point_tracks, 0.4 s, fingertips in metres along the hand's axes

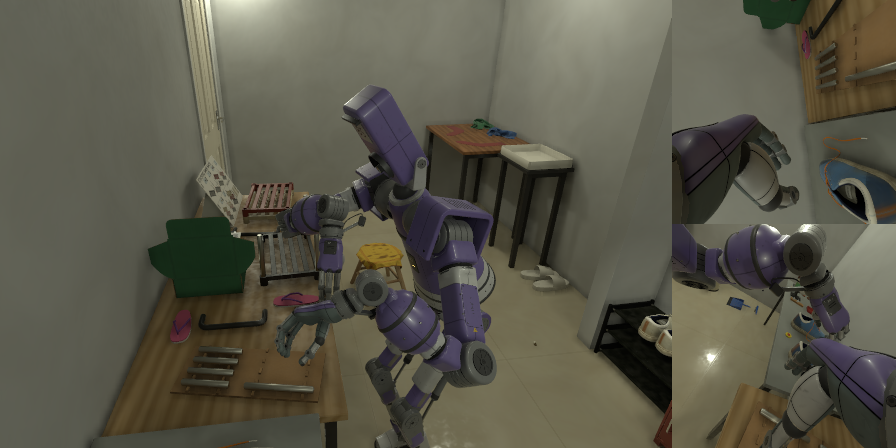R -2 177 1149, 1 90 43, -10 43 -90, 96, tips 15 -12 123, 21 106 124, 4 106 125, -13 107 122. L -89 284 919, -43 85 -32, 83 24 -51, 30, tips 15 -24 124, 21 -69 125, 4 -70 125, -13 -70 122. Base. Camera 955, -1 -90 -43
0: (333.8, 249.4, 1.097)
1: (336.3, 276.5, 1.201)
2: (331.9, 300.8, 1.097)
3 thumb: (0.015, -0.012, 0.123)
4 index: (0.021, 0.106, 0.124)
5 middle: (0.004, 0.106, 0.125)
6 ring: (-0.013, 0.107, 0.122)
10: (318.5, 303.8, 0.957)
11: (303.2, 358.5, 0.906)
12: (285.0, 349.4, 0.932)
13 thumb: (0.015, -0.024, 0.124)
14 index: (0.021, -0.069, 0.125)
15 middle: (0.004, -0.070, 0.125)
16 ring: (-0.013, -0.070, 0.122)
base: (0.000, 0.000, 0.000)

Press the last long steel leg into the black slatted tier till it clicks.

0: (325.3, 256.1, 1.093)
1: (328.2, 283.5, 1.193)
2: (324.6, 306.4, 1.098)
3 thumb: (0.015, -0.001, 0.124)
4 index: (0.021, 0.095, 0.125)
5 middle: (0.004, 0.095, 0.125)
6 ring: (-0.013, 0.096, 0.122)
10: (318.4, 304.1, 0.956)
11: (303.0, 358.9, 0.906)
12: (284.8, 349.8, 0.931)
13 thumb: (0.014, -0.024, 0.124)
16 ring: (-0.013, -0.070, 0.121)
